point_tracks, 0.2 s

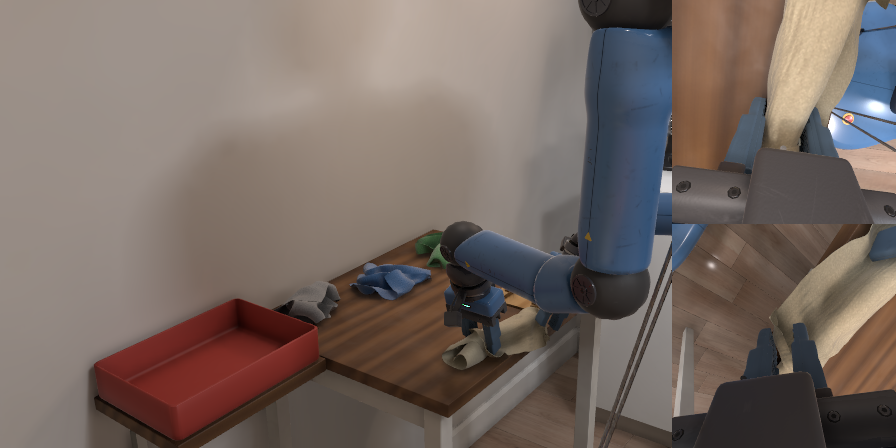R 398 179 1464, -37 90 25, -92 -31 -24, 18. L 267 214 1418, 25 81 52, 74 19 -65, 34. Base. Camera 702, -5 -94 -33
0: (576.3, 262.2, 1.434)
1: (556.5, 321.8, 1.469)
2: (539.2, 316.1, 1.460)
10: (471.9, 290.3, 1.355)
11: (495.4, 345.5, 1.401)
12: (469.7, 336.9, 1.436)
base: (0.000, 0.000, 0.000)

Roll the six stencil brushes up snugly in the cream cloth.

0: (578.1, 260.8, 1.433)
1: (558.7, 320.6, 1.468)
2: (540.3, 314.5, 1.459)
10: (471.8, 290.3, 1.355)
11: (495.4, 345.5, 1.401)
12: (469.7, 337.0, 1.436)
